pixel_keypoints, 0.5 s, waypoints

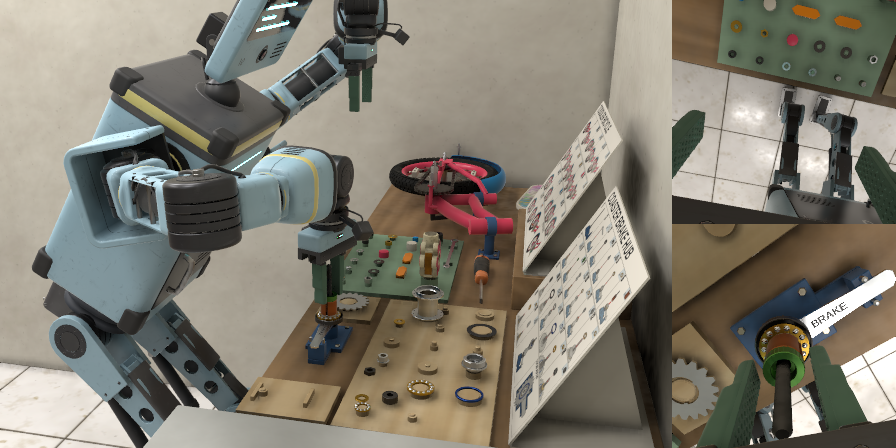R -13 117 1342, 1 95 32, -56 27 -78, 38. L 53 -260 1644, 1 95 32, -25 31 -92, 110. Base. Camera 627, -1 -95 -32

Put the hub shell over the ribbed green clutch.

R492455487503547489482564486 B500499501
